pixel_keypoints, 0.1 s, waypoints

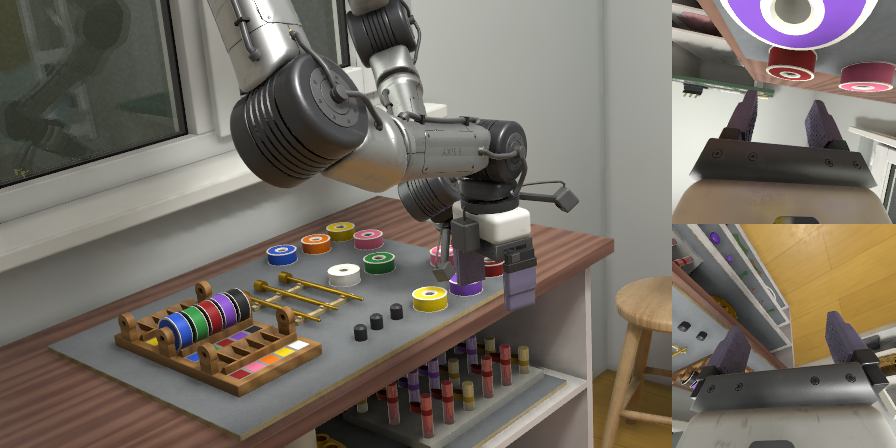R 196 76 1252, 10 95 31, 44 24 -87, 94. L 243 19 1642, 60 39 70, -71 -15 69, 60. Camera 628, -10 -95 -31

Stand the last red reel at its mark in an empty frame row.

R651452500631571500683610500 L610495506628531506668544506
